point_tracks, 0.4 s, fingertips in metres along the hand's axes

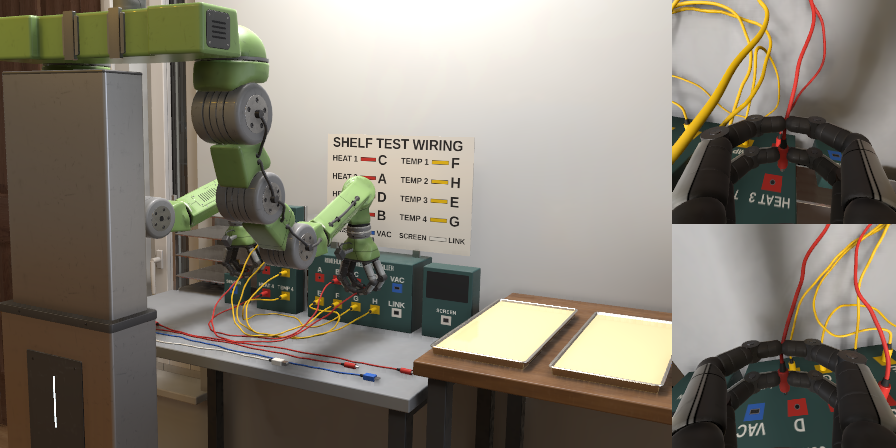R 65 174 1870, 5 97 23, -79 -10 61, 0, tips 19 -8 130, 18 5 130, -18 10 129, -18 -11 129. L -243 144 2039, 10 97 21, -92 1 40, 0, tips 19 8 131, 18 -6 130, -18 -11 129, -18 10 129. Base. Camera 1351, 1 -99 -14
0: (358.8, 246.4, 1.843)
1: (364.2, 293.4, 1.864)
2: (357.7, 292.1, 1.876)
3 thumb: (0.019, -0.008, 0.130)
4 index: (0.018, 0.005, 0.130)
5 middle: (-0.018, 0.010, 0.129)
6 ring: (-0.018, -0.011, 0.129)
10: (240.3, 233.2, 2.014)
11: (242.8, 275.8, 2.043)
12: (249.2, 276.0, 2.035)
13 thumb: (0.019, 0.008, 0.131)
14 index: (0.018, -0.006, 0.130)
15 middle: (-0.018, -0.011, 0.129)
16 ring: (-0.018, 0.010, 0.129)
base: (0.000, 0.000, 0.000)

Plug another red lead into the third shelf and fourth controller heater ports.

0: (362.2, 248.3, 1.866)
1: (367.5, 294.3, 1.891)
2: (360.5, 293.1, 1.901)
3 thumb: (0.019, 0.001, 0.124)
4 index: (0.018, -0.008, 0.121)
5 middle: (-0.018, -0.002, 0.122)
6 ring: (-0.018, 0.001, 0.122)
10: (246.6, 235.5, 2.035)
11: (250.2, 277.5, 2.065)
12: (256.1, 277.7, 2.056)
13 thumb: (0.019, -0.001, 0.124)
14 index: (0.018, 0.008, 0.121)
15 middle: (-0.018, 0.002, 0.121)
16 ring: (-0.018, -0.002, 0.122)
